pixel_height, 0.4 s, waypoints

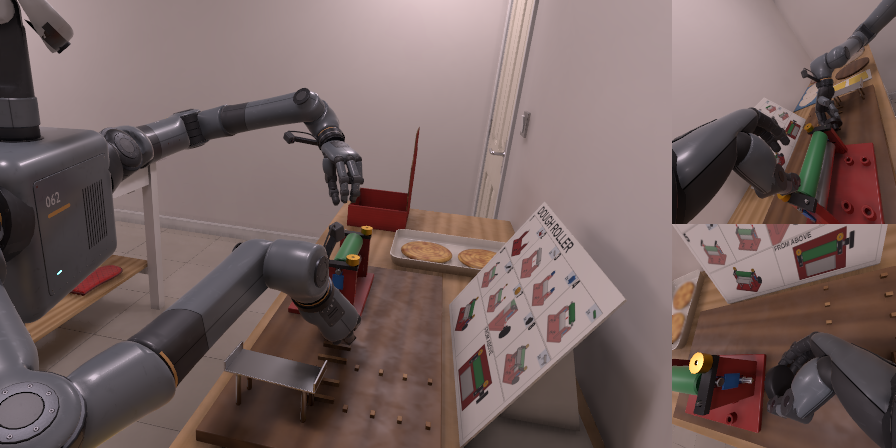R 15 430 742, -20 49 85, 74 65 -20, 47, tips 17 16 124, 26 79 125, 6 79 125, -13 42 57. L 32 286 984, 16 93 -34, -40 37 84, 44, tips 17 -17 124, 26 -77 124, 6 -77 124, -13 -40 67. Camera 509, 2 33 94, 100 -7 0

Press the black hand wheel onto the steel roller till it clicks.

R330306080538529500485t508553476i497469492m500471490r500499500 L341196223500500500501t500500500m500500500r500500499
